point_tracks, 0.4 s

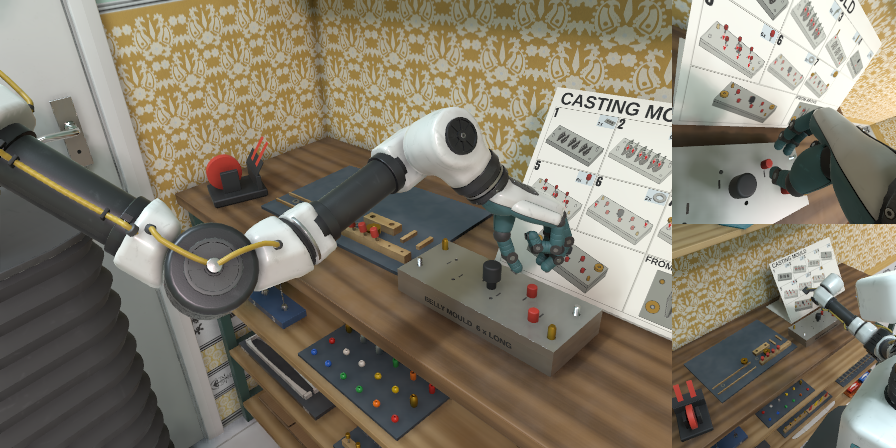R 265 51 728, 18 90 41, 98 -18 -4, 22, tips 15 28 124, 23 65 126, 7 66 126, -10 40 66, -22 39 60. Base. Camera 522, -10 -87 -48
0: (526.6, 178.9, 0.679)
1: (514.0, 263.2, 0.729)
2: (544.6, 257.8, 0.728)
3: (0.015, 0.028, 0.124)
4: (0.023, 0.065, 0.126)
5: (0.007, 0.066, 0.126)
6: (-0.010, 0.040, 0.066)
7: (-0.022, 0.039, 0.060)
base: (0.000, 0.000, 0.000)

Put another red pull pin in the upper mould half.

0: (482.3, 129.8, 0.697)
1: (473.1, 215.2, 0.747)
2: (502.5, 209.2, 0.747)
6: (-0.010, 0.040, 0.065)
7: (-0.021, 0.039, 0.059)
